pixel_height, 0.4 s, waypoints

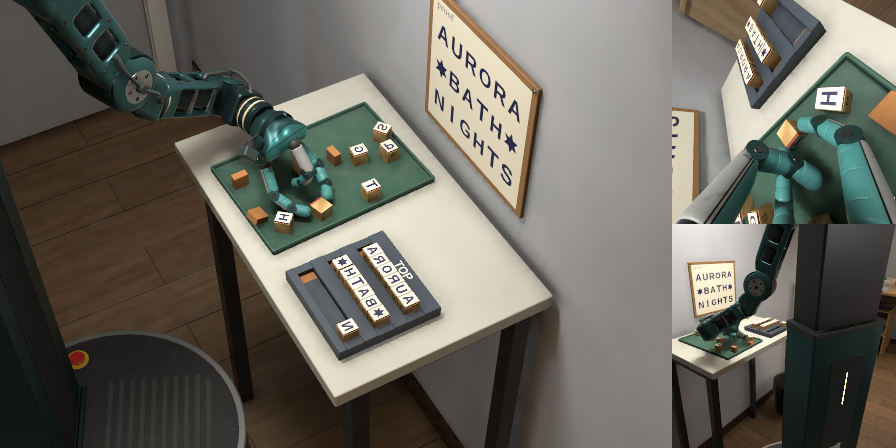R -61 1319 1238, 55 61 -56, -43 79 44, 39, tips 0 29 107, 24 14 153, -24 14 153. Base. Camera 1357, -2 74 67, 100 2 0

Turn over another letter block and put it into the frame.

R317198035500500500498t500500500i496497500m504497500 B500500500
